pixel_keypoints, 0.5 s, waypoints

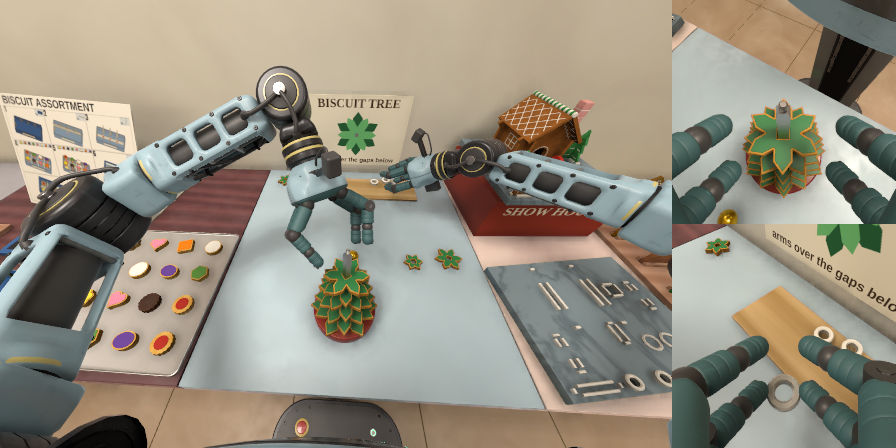R 149 -126 604, -57 -1 82, 71 -52 48, 19, tips 19 -18 131, 19 18 131, -19 19 131, -19 -19 132. L 5 38 340, 33 93 13, -88 36 -32, 66, tips 19 41 125, 19 -41 125, -19 -38 127, -19 38 127. Base. Head 3 47. Camera 461, 0 -68 -73

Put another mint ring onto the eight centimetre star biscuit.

R602407252541445245548427275t500500500i500500500m500494498r500507498 L391376404418513417464469463t500500500i500500500m500498499r500502499 B500500500 E501500
